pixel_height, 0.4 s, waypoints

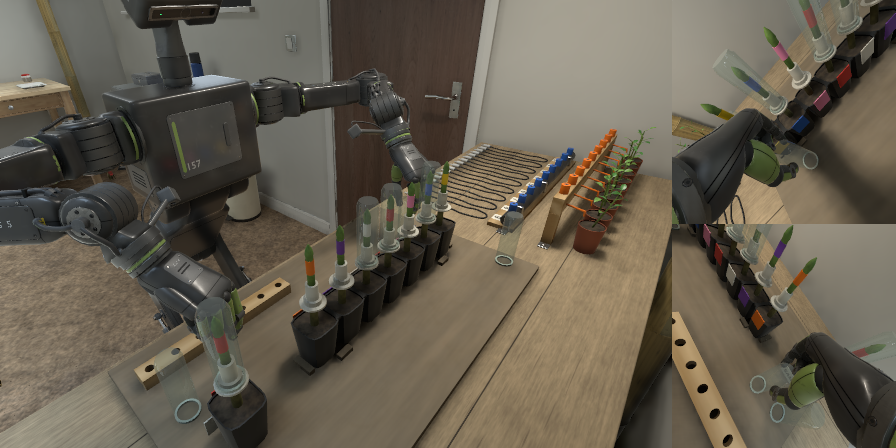R -187 405 387, 0 100 0, 98 0 -21, 20, tips 15 22 125, 15 71 126, 7 43 74, -10 40 66, -21 39 59. L 151 404 754, 1 100 0, -53 0 85, 20, tips 15 -21 124, 15 -68 125, 6 -44 73, -10 -40 65, -21 -39 59. Base. Camera 520, -2 51 86, 100 3 0

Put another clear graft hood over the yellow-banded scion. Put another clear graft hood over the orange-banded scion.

R216328117500500500484t500507499i501493499m500500495r500500495l500500496 L406204117500500500485t501493499i501506499m500500496r500500496l500500497 B500500500
